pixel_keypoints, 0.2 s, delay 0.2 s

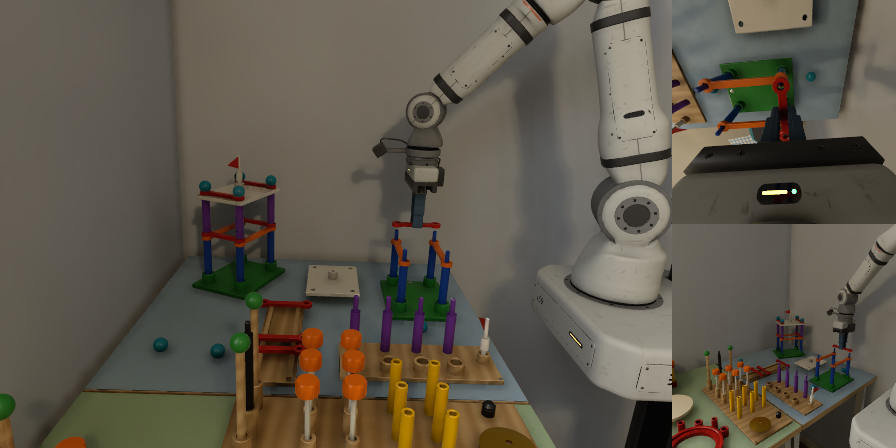R 168 -7 1023, -4 96 29, -2 -29 96, 11. Camera 433, 4 -96 -29

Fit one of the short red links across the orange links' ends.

R584412500580499506579494495
